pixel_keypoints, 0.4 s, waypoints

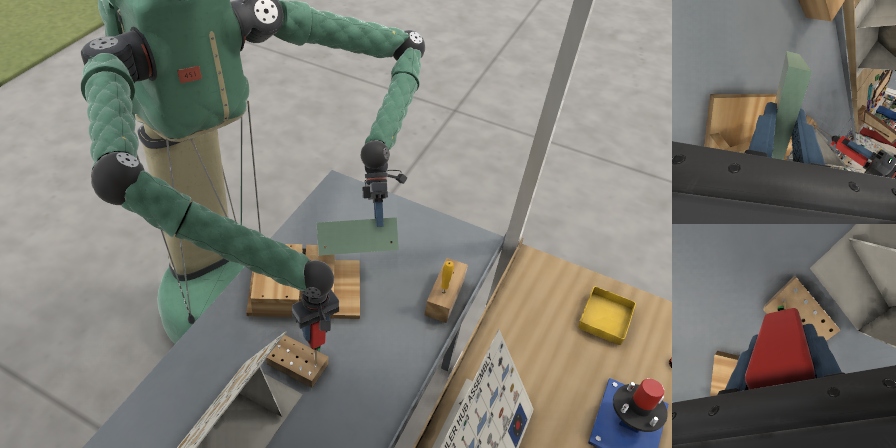R -53 278 1713, -2 71 71, -87 34 -37, 42. L 132 -4 2021, 6 100 1, 7 0 -100, 18. Base. Camera 1612, 2 -71 -71

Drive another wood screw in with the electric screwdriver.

R479616502487653501470665503 L540438500543497504541497496
